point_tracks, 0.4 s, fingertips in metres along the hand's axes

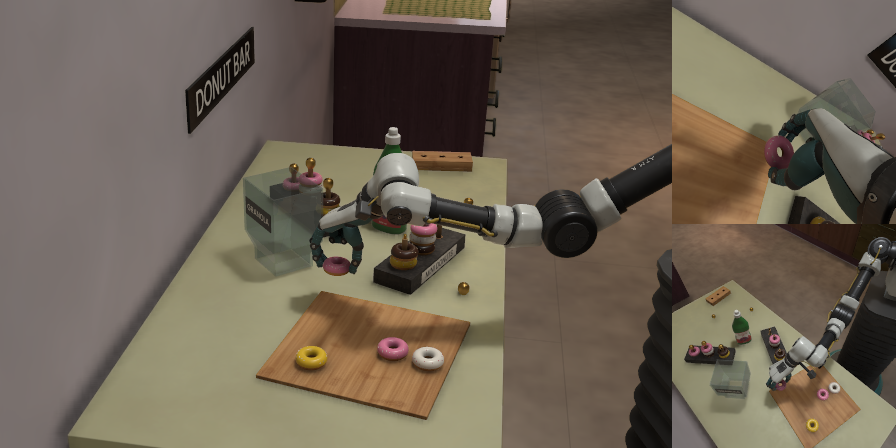R 2 74 1728, -3 89 45, -90 -23 38, 49, tips 15 14 124, 24 78 125, 6 78 125, -9 40 63, -21 39 57. Base. Camera 935, 1 -89 -45
0: (338.2, 205.3, 1.674)
1: (352.3, 266.3, 1.715)
2: (320.0, 257.6, 1.741)
3 thumb: (0.015, 0.014, 0.124)
4 index: (0.024, 0.078, 0.125)
5 middle: (0.006, 0.078, 0.125)
6 ring: (-0.009, 0.040, 0.063)
7 little: (-0.021, 0.039, 0.057)
base: (0.000, 0.000, 0.000)

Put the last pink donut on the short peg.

0: (367.6, 170.3, 1.707)
1: (378.3, 231.8, 1.744)
2: (351.6, 221.7, 1.779)
3 thumb: (0.015, 0.017, 0.124)
4 index: (0.024, 0.077, 0.125)
5 middle: (0.006, 0.077, 0.125)
6 ring: (-0.010, 0.040, 0.063)
